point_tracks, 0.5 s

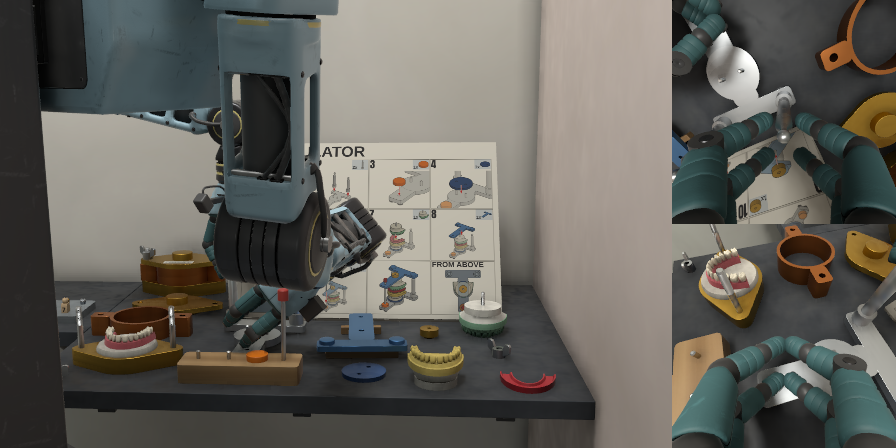R -131 144 1159, -69 61 40, 37 -18 91, 0, tips 19 -5 131, 19 8 131, -19 7 129, -19 -6 129. L -146 68 1276, 1 98 19, -85 -9 51, 18, tips 19 17 131, 19 -17 131, -19 -16 131, -19 17 131. Base. Camera 398, -1 -98 -19
0: (298.3, 276.9, 1.111)
1: (236.8, 329.7, 1.150)
2: (243.7, 325.4, 1.168)
3: (0.019, -0.005, 0.131)
4: (0.019, 0.008, 0.131)
5: (-0.019, 0.007, 0.129)
6: (-0.019, -0.006, 0.129)
10: (235.9, 189.4, 1.254)
11: (228.8, 266.1, 1.286)
12: (248.7, 269.0, 1.266)
13: (0.019, 0.017, 0.131)
14: (0.019, -0.017, 0.131)
15: (-0.019, -0.016, 0.131)
16: (-0.019, 0.017, 0.131)
base: (0.000, 0.000, 0.000)

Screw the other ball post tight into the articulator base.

0: (298.1, 281.4, 1.111)
1: (236.5, 334.2, 1.150)
2: (243.4, 329.9, 1.168)
3: (0.019, -0.004, 0.130)
4: (0.019, 0.004, 0.129)
5: (-0.019, 0.005, 0.128)
10: (236.0, 189.7, 1.255)
11: (231.4, 266.8, 1.284)
12: (246.8, 268.9, 1.269)
13: (0.019, 0.013, 0.131)
14: (0.019, -0.012, 0.131)
15: (-0.019, -0.013, 0.131)
16: (-0.019, 0.013, 0.131)
